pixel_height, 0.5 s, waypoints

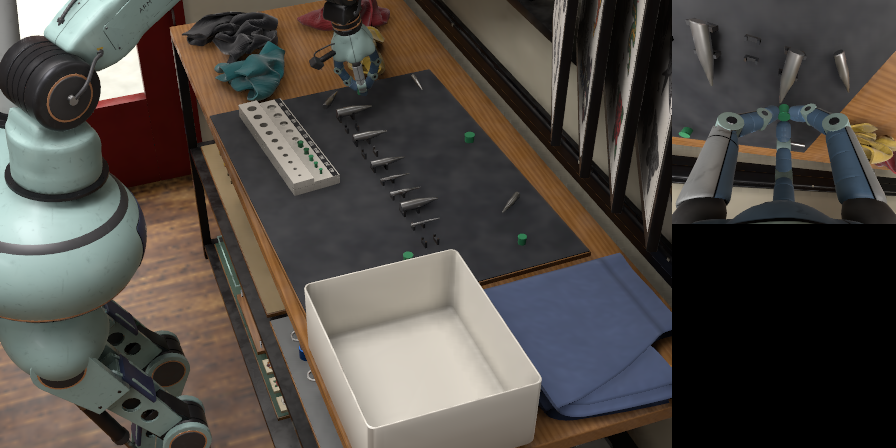R 20 1068 1817, 18 98 13, -10 -12 99, 11, tips 0 -14 146, 12 8 146, -10 5 145. Base. Camera 1151, -2 62 78, 100 3 0

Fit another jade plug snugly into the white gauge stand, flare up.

R323099092499543501489t500503499i497496498m500500500 B500500500
